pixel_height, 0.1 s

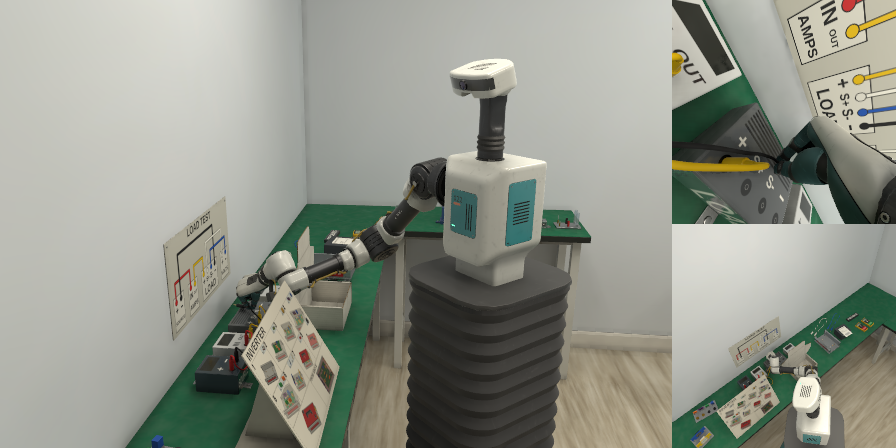R -283 832 1811, -3 87 49, -100 -5 3, 0, tips 14 41 126, 16 54 126, 6 45 65, -10 42 58, -22 41 53. Base. Camera 920, 0 30 96, 100 1 0

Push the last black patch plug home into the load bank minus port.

R250298112t502511497i502487496m500500500r500500500l501500500 B500500500
